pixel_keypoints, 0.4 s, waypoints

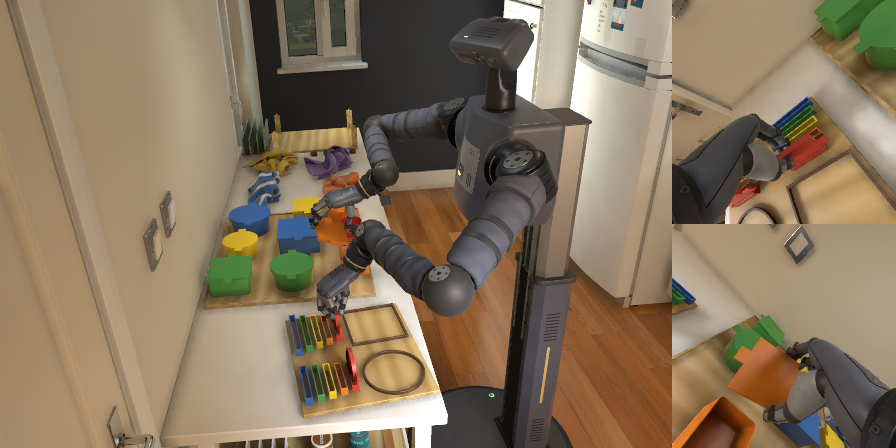R -15 8 1633, -30 79 53, -94 -14 -32, 84, tips 16 0 125, 21 99 125, 4 99 125, -13 92 122, -28 94 107. L 2 214 1382, 13 90 42, 98 -19 11, 2, tips 15 -39 125, 23 -56 125, 7 -56 125, -10 -43 56, -22 -41 51. Base. Camera 894, -5 -89 -45

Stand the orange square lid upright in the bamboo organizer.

R506454493494504493469490485t503548492i499468501m499483500r503497500 L492566500506627501493631500t500508499i501495500m500494500r500502506l500502505 B500500500
